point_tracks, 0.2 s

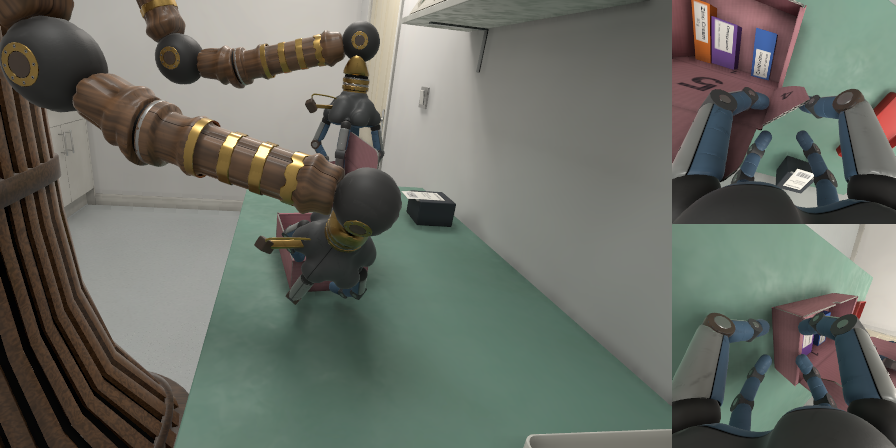R -33 84 728, -25 39 89, 60 -66 46, 63, tips 0 -42 179, 42 0 179, 0 41 179, -42 0 178. L 22 -130 963, -11 93 35, -97 -18 17, 63, tips 0 41 178, 43 2 179, 0 -42 179, -42 0 179. Base. Camera 1266, 9 -93 -36
0: (332.9, 247.1, 0.622)
1: (302.4, 286.1, 0.709)
2: (330.5, 253.5, 0.747)
3: (0.000, -0.042, 0.179)
4: (0.042, 0.000, 0.179)
5: (0.000, 0.041, 0.179)
6: (-0.042, 0.000, 0.178)
10: (350.5, 117.9, 0.921)
11: (327.5, 166.3, 0.970)
12: (361.2, 171.7, 0.955)
13: (0.000, 0.041, 0.178)
14: (0.043, 0.002, 0.179)
15: (0.000, -0.042, 0.179)
16: (-0.042, 0.000, 0.179)
base: (0.000, 0.000, 0.000)

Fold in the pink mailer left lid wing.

0: (331.3, 250.2, 0.627)
1: (301.5, 289.7, 0.713)
2: (328.9, 258.3, 0.751)
4: (0.034, -0.010, 0.176)
5: (-0.012, 0.039, 0.178)
10: (348.3, 118.6, 0.908)
11: (324.4, 167.8, 0.954)
12: (359.5, 172.7, 0.948)
13: (0.000, 0.042, 0.179)
14: (0.040, -0.001, 0.178)
16: (-0.041, 0.000, 0.179)
